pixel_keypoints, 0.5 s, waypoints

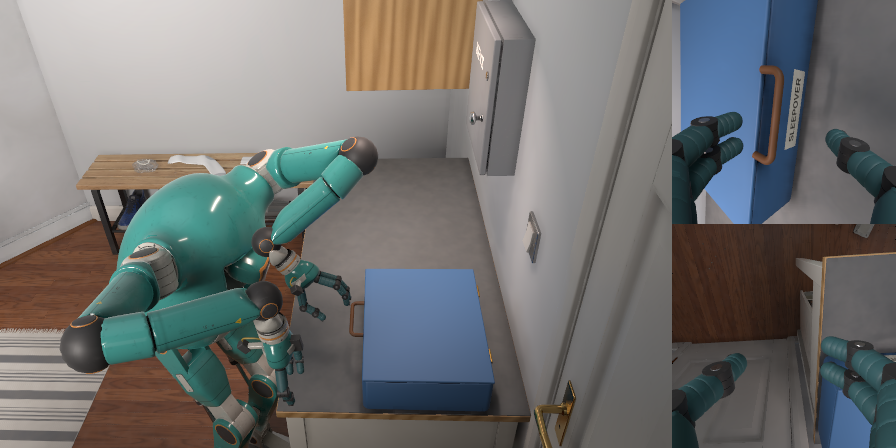R -89 326 1223, 19 80 58, 6 -59 80, 60, tips 0 -39 145, 12 38 146, -12 38 146. L -7 205 1479, 68 69 25, -73 56 39, 67, tips 0 43 146, 12 -41 147, -12 -42 147. Base. Camera 1187, -4 -80 -59

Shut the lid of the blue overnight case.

R442676500453761497458710502t500500500i500500500m500500500 L461557480465625487499609494t500500500i500498500m500499500 B500500500
